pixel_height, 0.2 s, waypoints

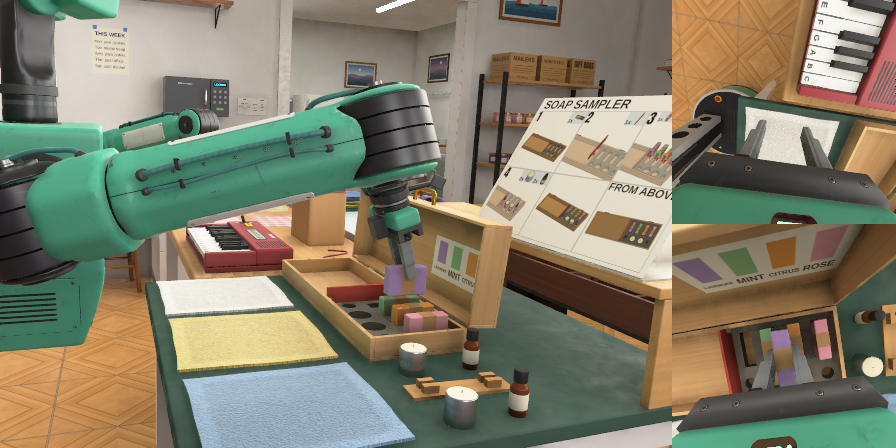R 138 262 1034, 28 95 11, 35 0 -94, 23. L -304 234 1330, 0 100 0, 94 0 35, 51. Base. Camera 379, 1 17 98, 100 -5 0

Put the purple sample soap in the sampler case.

R395265114501500500494 L197216145500500500500 B500500500
